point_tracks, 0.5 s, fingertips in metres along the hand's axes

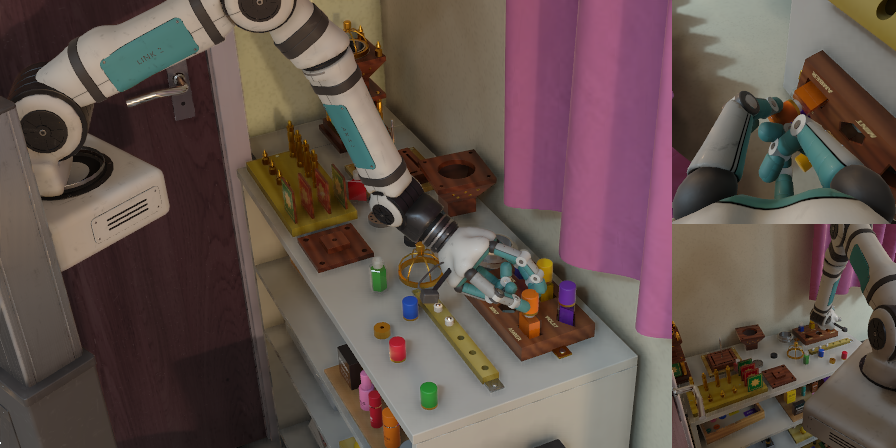R 290 118 1644, 77 62 -10, 36 -31 88, 20, tips 0 -15 146, -22 7 87, -9 -14 111, -12 18 149, -39 -13 146. Base. Camera 1115, -8 -83 -55
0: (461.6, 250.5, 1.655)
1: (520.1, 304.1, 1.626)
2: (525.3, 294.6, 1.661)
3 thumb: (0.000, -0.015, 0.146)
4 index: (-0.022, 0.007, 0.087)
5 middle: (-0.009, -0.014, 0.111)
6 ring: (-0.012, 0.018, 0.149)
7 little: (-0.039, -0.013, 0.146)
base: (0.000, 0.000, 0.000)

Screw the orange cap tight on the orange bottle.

0: (480.5, 236.4, 1.685)
1: (519.3, 300.3, 1.639)
2: (528.8, 296.3, 1.656)
3 thumb: (0.000, -0.002, 0.138)
4 index: (-0.020, 0.007, 0.093)
5 middle: (-0.012, -0.016, 0.105)
6 ring: (-0.002, 0.000, 0.139)
